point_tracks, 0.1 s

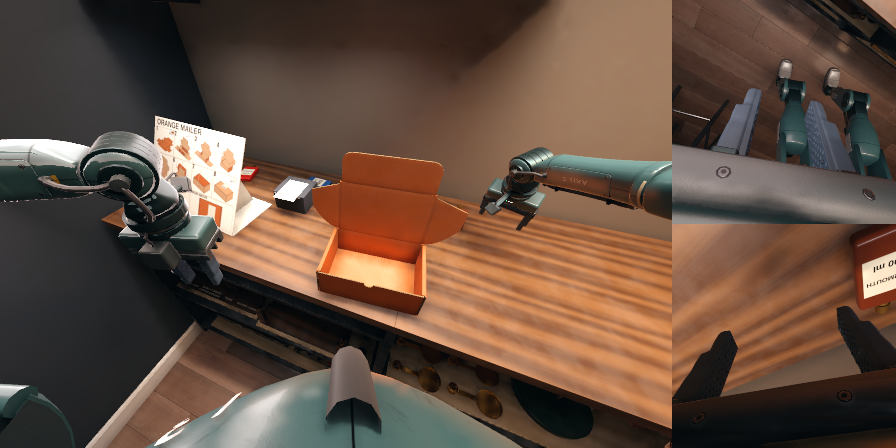R 473 -19 662, 28 51 82, -71 -47 53, 88. L -231 90 398, 1 74 67, 100 3 -5, 40. Base. Head 3 42. Camera 1421, 0 -74 -67
0: (515.2, 190.5, 0.564)
1: (521.5, 225.5, 0.633)
2: (480.4, 208.3, 0.690)
10: (165.6, 223.8, 0.317)
11: (217.8, 275.7, 0.396)
12: (184.0, 274.4, 0.399)
base: (0.000, 0.000, 0.000)
head: (0.051, 0.733)

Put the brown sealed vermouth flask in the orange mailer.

0: (514.9, 190.5, 0.564)
1: (521.2, 225.5, 0.634)
2: (480.2, 208.3, 0.691)
10: (165.9, 223.6, 0.318)
11: (217.8, 275.6, 0.397)
12: (184.1, 274.2, 0.400)
base: (0.005, -0.028, 0.084)
head: (0.051, 0.730)
